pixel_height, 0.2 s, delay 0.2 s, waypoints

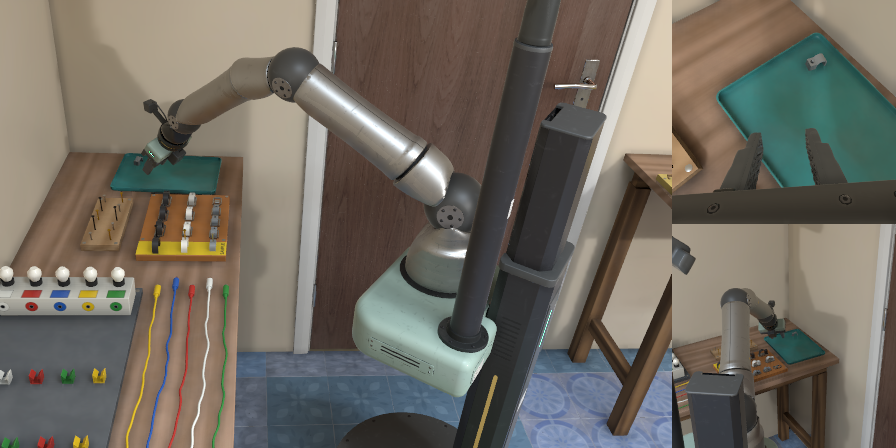R -384 796 1481, -45 79 42, 52 -15 84, 40. Base. Camera 866, 4 53 85, 100 -8 0

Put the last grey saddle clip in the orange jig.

R151159067466549538500 B500500500
